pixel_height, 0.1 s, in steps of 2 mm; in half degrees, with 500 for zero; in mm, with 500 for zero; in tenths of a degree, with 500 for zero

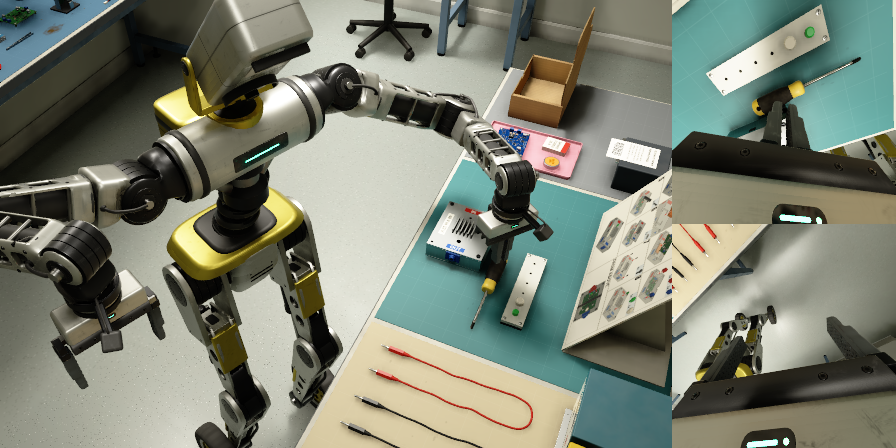R -318 806 553, 0 100 0, -76 0 -65, 110. L 312 1061 957, 1 100 0, -91 0 -42, 8. Base. Camera 2005, -2 71 70, 100 2 0

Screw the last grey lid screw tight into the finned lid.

R119353599 L483246473500445500493 B500500500
